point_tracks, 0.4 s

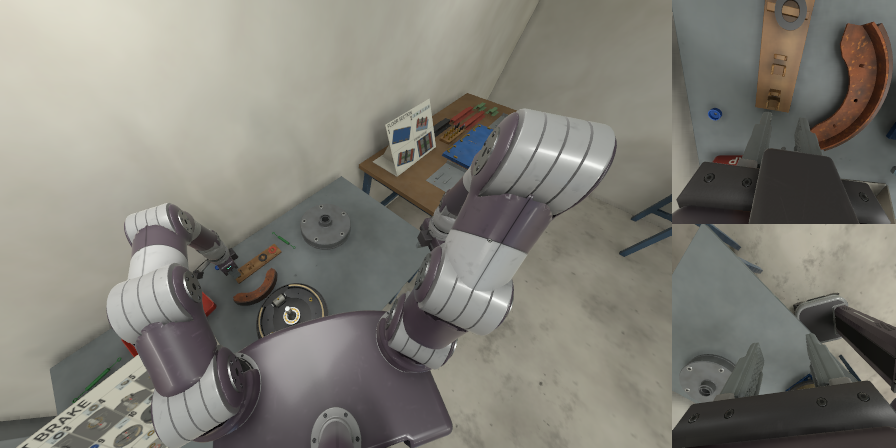R 270 89 674, 0 59 81, 17 80 -58, 54. L -403 187 883, 1 59 81, 69 58 -43, 32. Base. Camera 908, 0 -59 -81
0: (439.6, 230.3, 0.577)
1: (419.8, 242.3, 0.695)
2: (429.8, 263.8, 0.652)
10: (219.8, 256.1, 0.787)
11: (236.0, 274.9, 0.872)
12: (229.5, 266.1, 0.895)
base: (0.000, 0.000, 0.000)

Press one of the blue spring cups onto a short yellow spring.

0: (439.4, 230.2, 0.577)
1: (419.7, 242.3, 0.695)
2: (429.7, 263.8, 0.652)
10: (201.1, 248.7, 0.832)
11: (218.2, 267.3, 0.918)
12: (212.2, 258.9, 0.941)
